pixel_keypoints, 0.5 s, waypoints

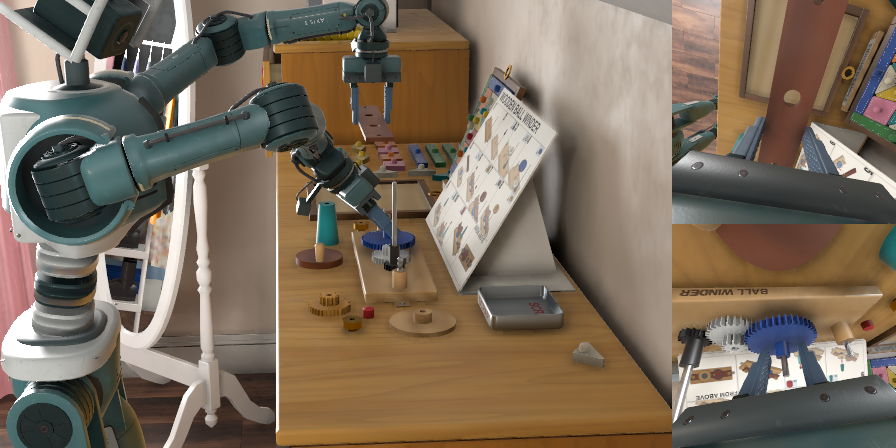R 91 5 1983, 64 67 39, -30 -25 92, 38. L 70 -210 2211, 0 96 28, 100 -2 5, 51. Base. Camera 1660, -1 -96 -28

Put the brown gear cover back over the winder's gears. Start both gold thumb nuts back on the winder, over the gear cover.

R491407482539487480527474484 L537247467554340467521341468 B500500500
